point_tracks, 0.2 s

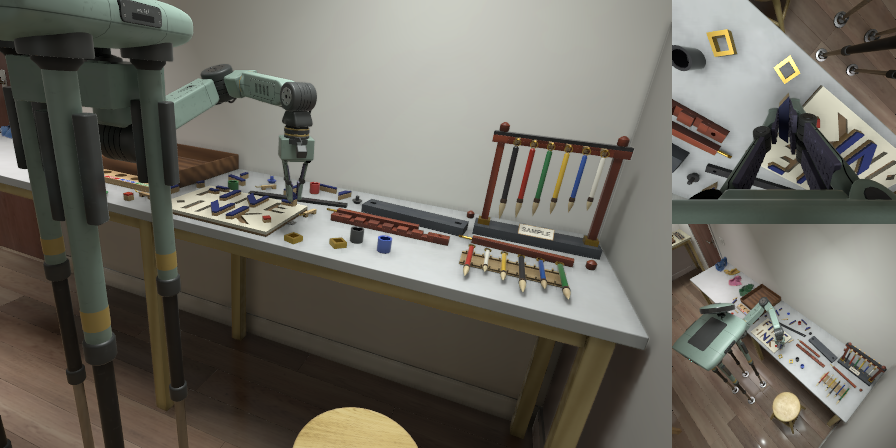R -111 -82 1098, -8 93 36, -96 2 -27, 12. Base. Camera 1243, 8 -93 -36
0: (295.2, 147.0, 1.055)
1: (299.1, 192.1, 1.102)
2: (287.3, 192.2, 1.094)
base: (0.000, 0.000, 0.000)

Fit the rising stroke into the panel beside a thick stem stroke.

0: (290.4, 145.8, 1.064)
1: (292.1, 190.5, 1.111)
2: (285.0, 190.8, 1.103)
